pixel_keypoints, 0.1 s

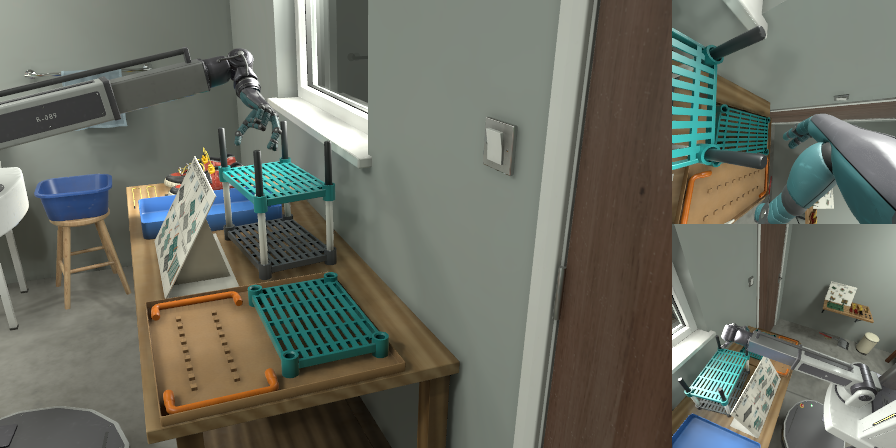R -201 -204 1544, -27 95 -18, 89 17 -42, 89, tips 15 -6 122, 24 100 120, 6 96 123, -8 31 78, -18 32 70. Base. Camera 738, -2 -93 -36

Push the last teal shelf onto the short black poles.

R432324467404387478433397479t500511500i500491502m500489500r500500500l500500500 B500500500
